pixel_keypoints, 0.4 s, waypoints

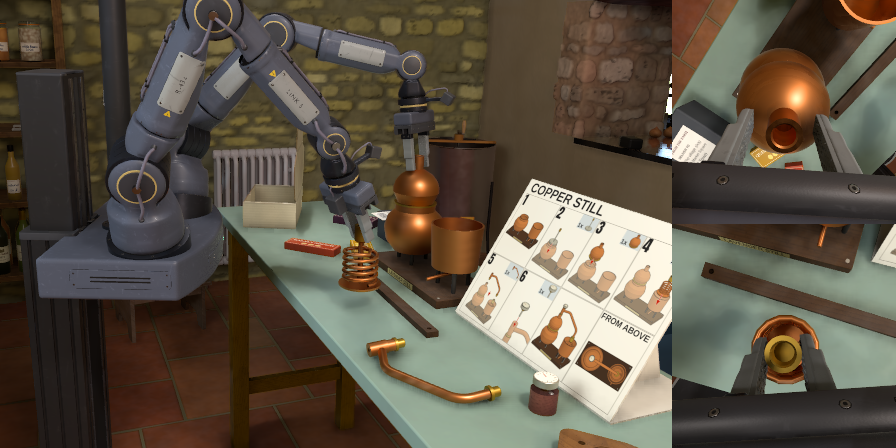R 52 19 1376, 29 80 52, 66 22 -71, 28. L 191 -141 1593, 9 98 18, -59 20 -78, 54. Base. Camera 546, 3 -96 -27

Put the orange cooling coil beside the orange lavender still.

R544343492555419485563423500 L576320498572400497588394498 B500500500
